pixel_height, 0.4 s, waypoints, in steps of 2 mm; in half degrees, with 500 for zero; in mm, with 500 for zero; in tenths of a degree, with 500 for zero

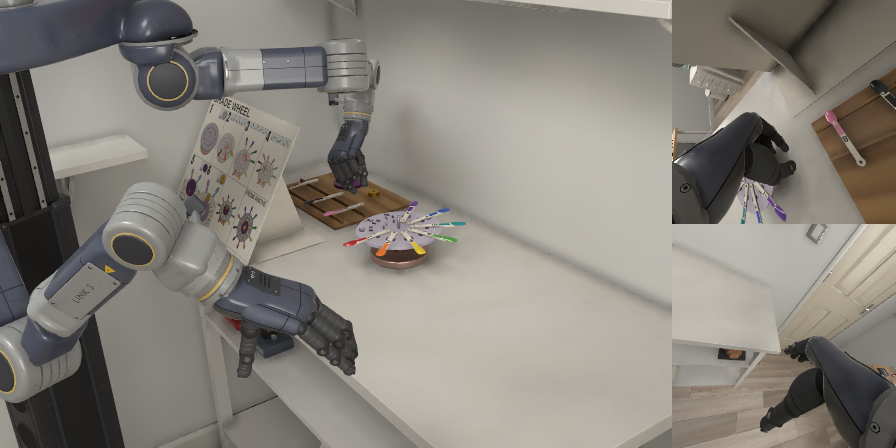R -81 487 725, 8 99 10, 100 -9 4, 96, tips 15 -12 123, 21 106 124, 4 106 125, -13 107 122, -28 104 102. L 6 592 1535, 33 94 -2, 74 -25 62, 7, tips 15 -31 125, 15 -62 125, 7 -44 74, -10 -40 66, -22 -39 60. Base. Camera 1496, -3 41 91, 100 7 0

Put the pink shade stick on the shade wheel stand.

R294359505500500500500 L349186446497550503501t499499500i500499500m500500500r500500500l500500500 B500500500
